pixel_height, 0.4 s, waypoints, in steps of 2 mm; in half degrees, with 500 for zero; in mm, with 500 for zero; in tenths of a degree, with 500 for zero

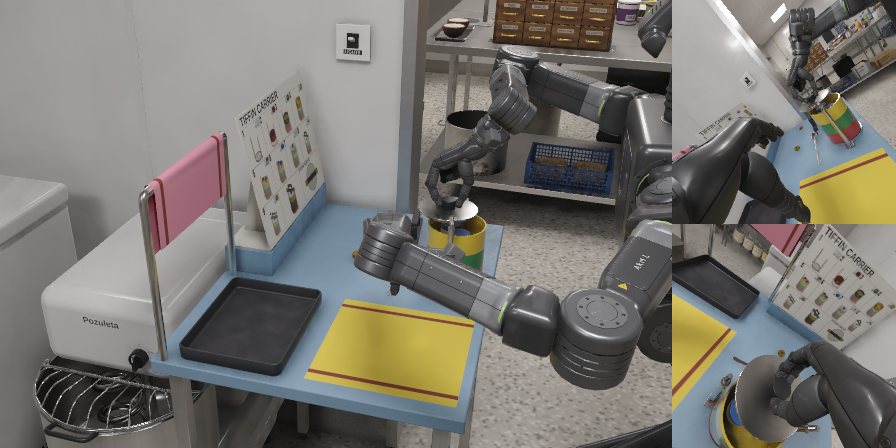R 231 626 1344, -1 100 -4, -94 0 34, 23, tips 15 26 124, 24 64 125, 6 64 125, -10 43 56, -22 42 51. L 104 614 1081, 6 86 50, -10 50 -86, 96, tips 15 12 123, 21 -106 124, 4 -106 125, -13 -107 122, -28 -104 102. Base. Camera 1642, 0 45 89, 100 0 0

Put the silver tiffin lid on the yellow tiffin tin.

R457203506500500499485t501517496i499492498m500492497r500499500l500500500 L396257514 B500500500
